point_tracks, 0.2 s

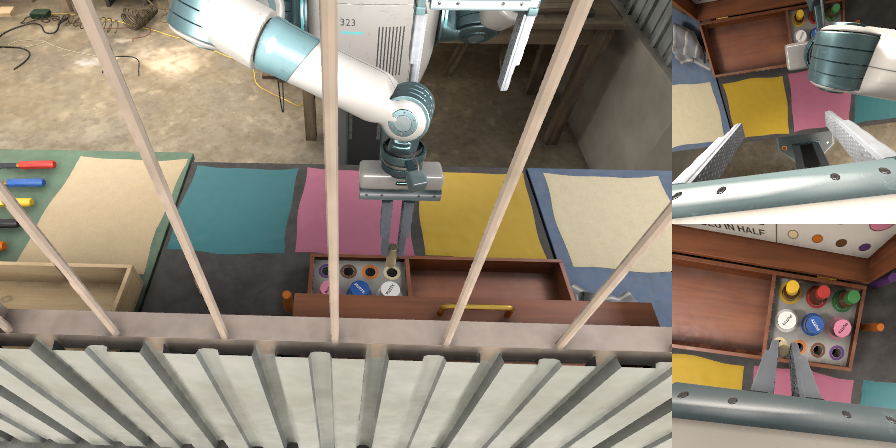R 102 41 827, -1 79 62, -100 -3 2, 17. L 190 -224 716, 1 64 77, -100 -2 3, 128. Base. Camera 784, -1 -64 -77
0: (397.8, 190.5, 0.753)
1: (402.2, 246.5, 0.826)
2: (381.4, 245.9, 0.827)
10: (475.3, 0.3, 0.623)
11: (409.7, 77.8, 0.717)
12: (505.9, 79.1, 0.714)
base: (0.000, 0.000, 0.000)

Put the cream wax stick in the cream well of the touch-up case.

0: (400.5, 199.4, 0.776)
1: (404.0, 253.0, 0.849)
2: (385.3, 252.5, 0.850)
10: (475.2, 0.5, 0.623)
11: (409.6, 78.0, 0.717)
12: (505.8, 79.3, 0.714)
